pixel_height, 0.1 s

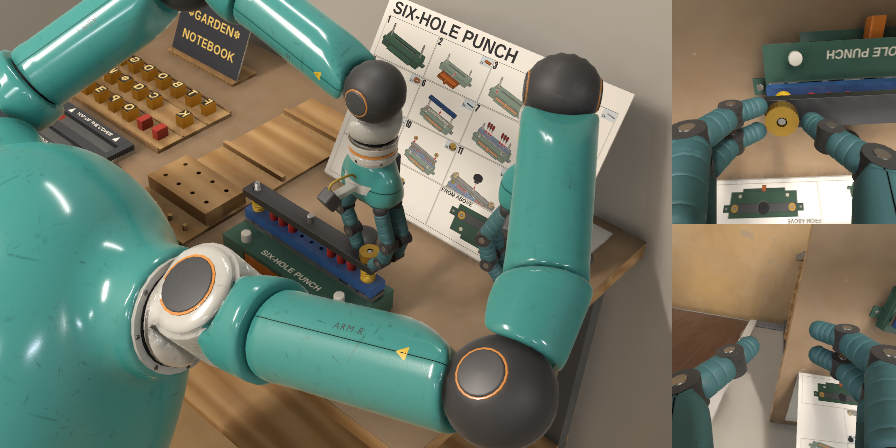R 215 696 759, 0 100 0, -86 0 50, 40, tips 0 -29 146, 12 28 146, -12 28 146. L 47 795 918, 0 100 0, -64 0 77, 27, tips 0 23 145, 12 -21 147, -12 -22 146. Base. Camera 909, 0 64 77, 100 -1 0

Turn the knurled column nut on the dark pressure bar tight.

R527274213500500500501t500500500i500500500m500500500 L368246113501507501492t500496500i500505500m500505500
